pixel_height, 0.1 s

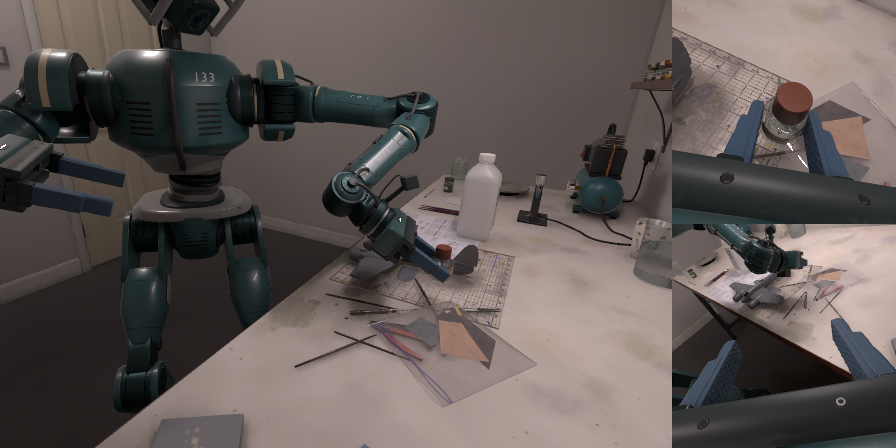R -281 137 459, 88 33 35, 33 10 -94, 86. L 189 293 582, 82 54 -19, -23 0 -97, 38. Camera 370, 1 35 94, 100 -3 0

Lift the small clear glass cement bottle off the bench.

R104197226493510513464 L410270080500518500462
